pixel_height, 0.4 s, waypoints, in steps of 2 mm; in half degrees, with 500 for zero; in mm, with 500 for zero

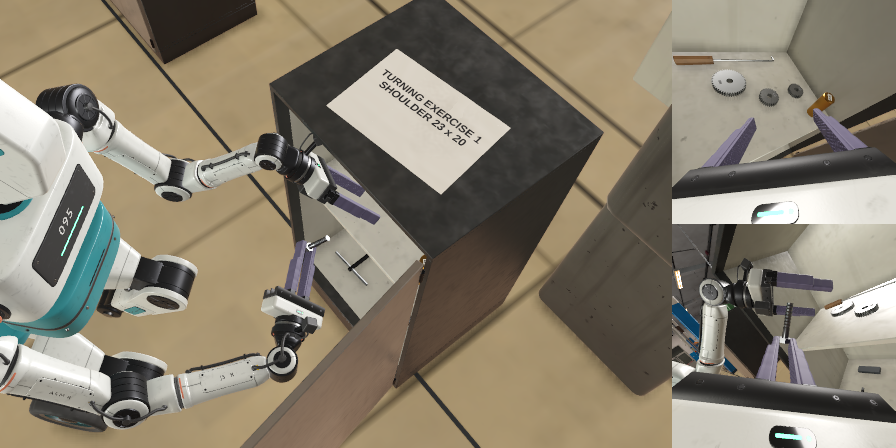R -80 1255 617, 16 1 99, 72 68 -12, 17. L 52 1247 727, 77 63 -11, 24 -44 -87, 107. Camera 1878, -1 88 48, 100 1 0

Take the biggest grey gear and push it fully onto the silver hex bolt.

R314250306485509470483 L383191305515488506500
